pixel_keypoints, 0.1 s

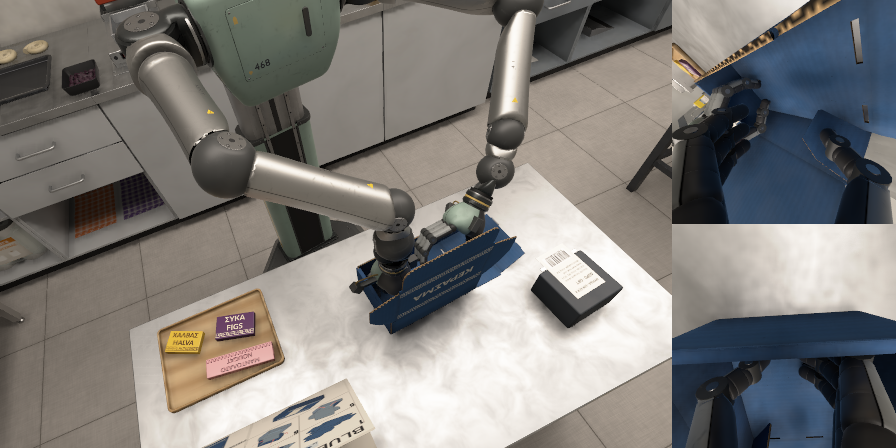R 130 170 919, 10 60 79, -46 -68 57, 31, tips 0 -24 144, 23 24 146, 0 24 146, -23 24 145. L 236 89 899, -45 87 21, 89 41 21, 81, tips 0 51 145, 23 -47 147, 0 -47 147, -23 -47 147. Base. Camera 867, -11 -59 -80

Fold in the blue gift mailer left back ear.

R555571509560620510550599506t500503500i500499501m500499500r500500501 L630500486619582486585557487t500498500i500500500m500499500r500500500 B500500500
